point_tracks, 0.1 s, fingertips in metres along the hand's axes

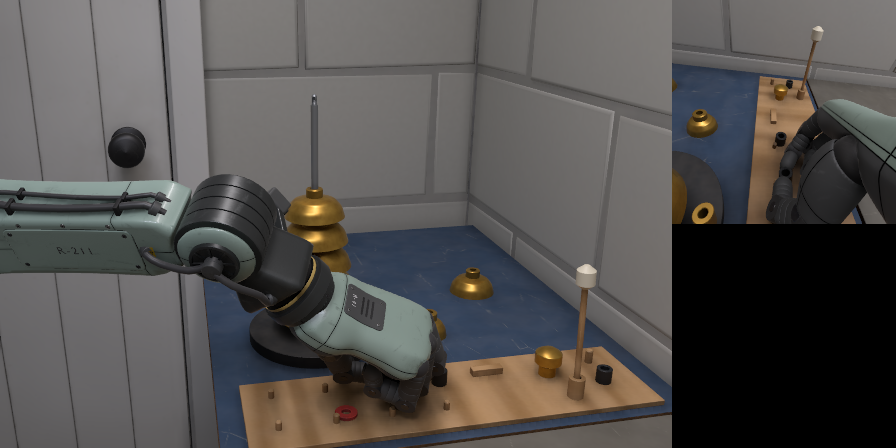R 51 164 731, 7 73 69, 99 6 -15, 2, tips 22 39 128, 25 68 131, 8 52 83, -13 48 74. Base. Camera 400, 0 -95 -32
0: (382.6, 308.2, 0.649)
1: (374.3, 382.9, 0.733)
2: (395.8, 384.8, 0.730)
3 thumb: (0.022, 0.039, 0.128)
4 index: (0.025, 0.068, 0.131)
5 middle: (0.008, 0.052, 0.083)
6 ring: (-0.013, 0.048, 0.074)
base: (0.000, 0.000, 0.000)

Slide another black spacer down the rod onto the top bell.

0: (383.3, 290.0, 0.643)
1: (375.7, 367.6, 0.727)
2: (395.4, 369.3, 0.724)
3 thumb: (0.023, 0.047, 0.125)
4 index: (0.026, 0.059, 0.126)
5 middle: (0.008, 0.052, 0.079)
6 ring: (-0.013, 0.049, 0.071)
